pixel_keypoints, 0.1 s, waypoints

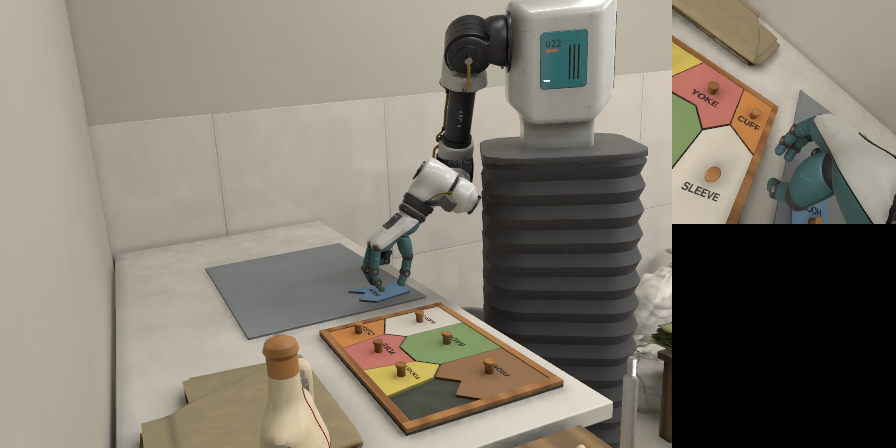R 109 115 1154, 6 97 25, -96 12 -25, 29, tips 16 25 124, 24 69 125, 6 69 125, -10 40 66, -21 39 59. Base. Camera 483, -8 -97 -25

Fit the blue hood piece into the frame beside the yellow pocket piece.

R547494521561576518537580525t500500500i500501500m500500500r500500500l500500500 B500500500
